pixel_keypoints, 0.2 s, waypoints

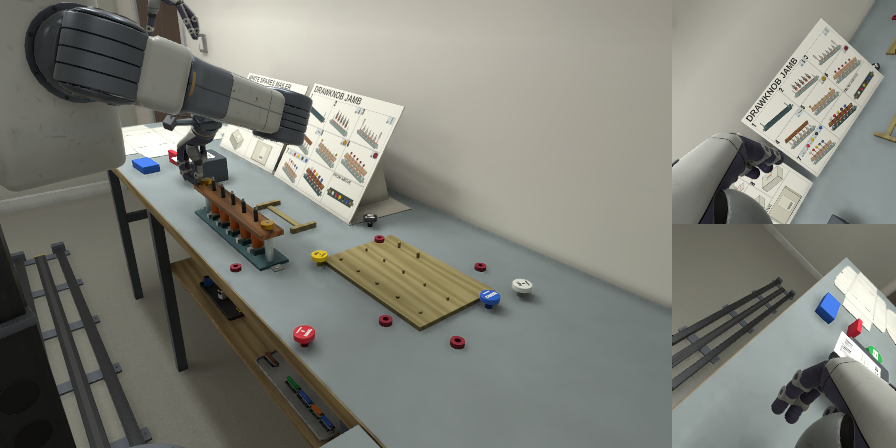R -374 -125 1262, 1 91 42, -71 -29 64, 38, tips 21 19 125, 24 72 126, 6 72 125, -10 40 66, -21 39 59. L -434 -499 1268, 0 91 42, -99 6 -12, 96, tips 15 12 123, 21 -106 124, 4 -106 125, -13 -107 122, -28 -104 102. Base. Camera 509, -1 -91 -42

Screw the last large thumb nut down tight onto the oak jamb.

R361358517372428518361421514t495507499i500499500m500499500r500500499l500500500 L330145502313218501358217501 B500500500
